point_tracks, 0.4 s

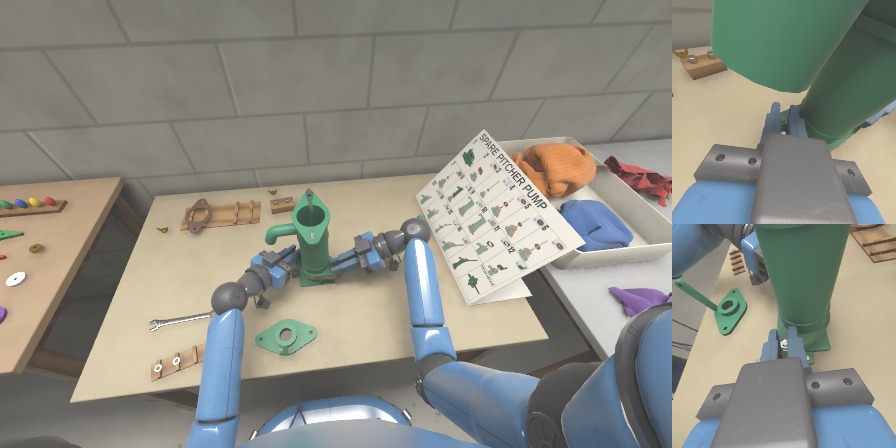R 2 114 736, -87 41 27, -17 -76 62, 14. L -115 79 765, 52 -39 76, 83 43 -35, 12. Base. Camera 716, 0 -63 -78
0: (376.2, 248.0, 0.703)
1: (336.7, 270.7, 0.725)
2: (334.6, 259.8, 0.746)
10: (263.1, 273.7, 0.674)
11: (298.5, 253.9, 0.760)
12: (289.6, 248.5, 0.771)
base: (0.000, 0.000, 0.000)

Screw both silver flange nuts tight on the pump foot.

0: (376.7, 250.0, 0.699)
1: (336.2, 269.6, 0.727)
2: (335.2, 260.5, 0.745)
10: (260.8, 272.2, 0.678)
11: (297.8, 253.9, 0.760)
12: (290.4, 248.7, 0.771)
